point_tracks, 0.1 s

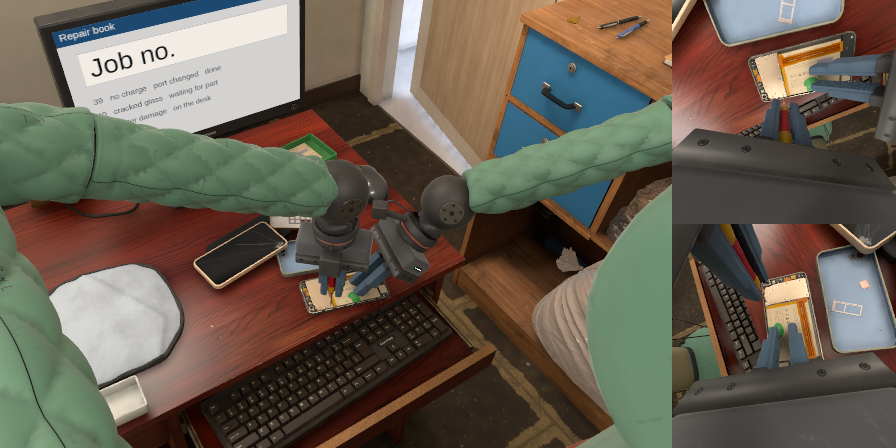R 41 103 1030, -67 66 35, -33 -68 65, 13. L -7 102 977, -4 71 70, 99 14 -8, 13. Base. Camera 824, 4 -70 -71
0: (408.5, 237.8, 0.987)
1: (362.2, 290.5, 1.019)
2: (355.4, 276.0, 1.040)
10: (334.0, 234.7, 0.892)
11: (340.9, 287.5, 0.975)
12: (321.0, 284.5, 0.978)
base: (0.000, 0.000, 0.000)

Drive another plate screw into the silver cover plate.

0: (407.9, 240.3, 0.990)
1: (362.2, 293.0, 1.022)
2: (355.4, 278.5, 1.044)
10: (333.7, 234.3, 0.892)
11: (336.8, 284.5, 0.979)
12: (325.1, 287.1, 0.974)
